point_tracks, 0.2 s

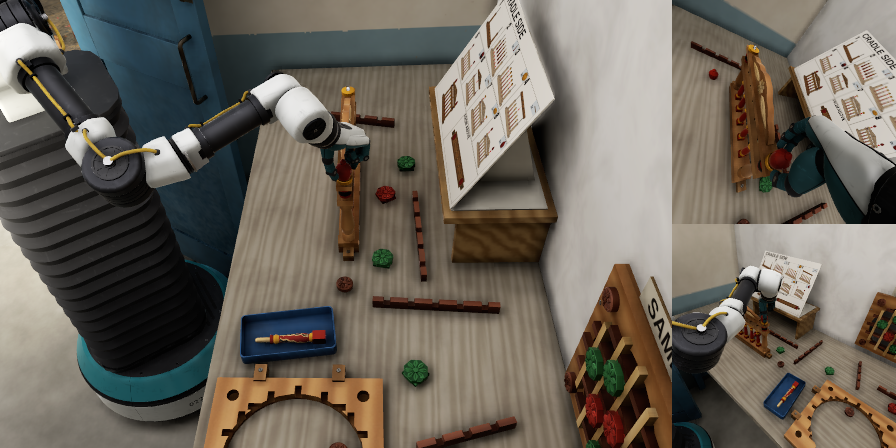R 13 -112 1177, 6 69 72, 64 -58 50, 34, tips 15 23 124, 23 71 125, 7 72 126, -10 40 66, -21 39 59. Base. Camera 1024, -6 -68 -73
0: (338.2, 118.4, 1.090)
1: (333.1, 174.4, 1.163)
2: (350.0, 160.2, 1.190)
3: (0.015, 0.023, 0.124)
4: (0.023, 0.071, 0.125)
5: (0.007, 0.072, 0.126)
6: (-0.010, 0.040, 0.066)
7: (-0.021, 0.039, 0.059)
base: (0.000, 0.000, 0.000)

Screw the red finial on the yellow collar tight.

0: (338.8, 118.3, 1.091)
1: (335.4, 174.7, 1.163)
2: (348.6, 158.8, 1.193)
5: (0.006, 0.072, 0.125)
7: (-0.021, 0.039, 0.060)
